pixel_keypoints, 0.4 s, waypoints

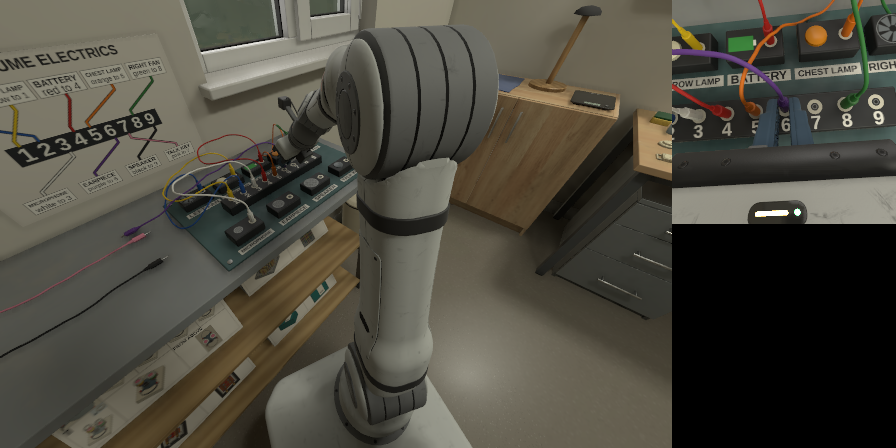R -148 -182 706, -49 24 84, 65 -54 53, 10. Base. Camera 1245, 0 -70 -71

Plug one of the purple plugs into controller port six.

R464378511446411514451407506 B500500500
